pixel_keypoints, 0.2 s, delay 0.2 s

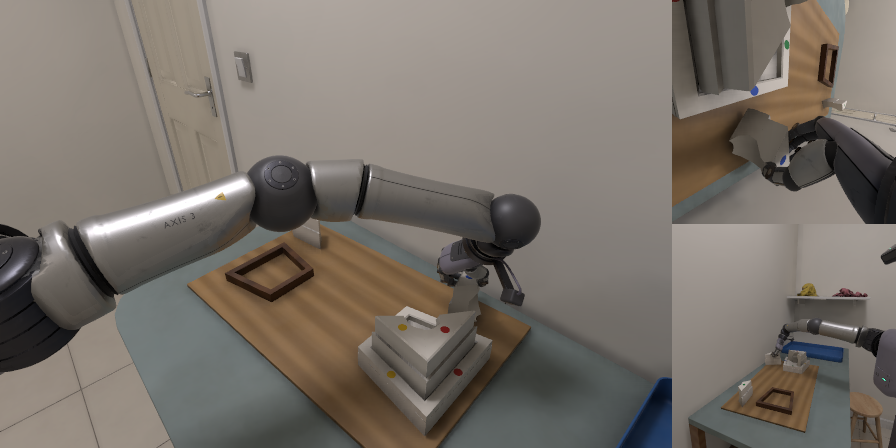R 229 98 683, 50 49 71, -83 4 56, 28, tips 14 20 104, 18 61 105, 3 60 105, -11 56 102. Base. Camera 531, -5 -86 -50

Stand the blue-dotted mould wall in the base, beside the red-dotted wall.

R610525488641574495622574483t501516496i500489498m500496499r500498499 B500500500
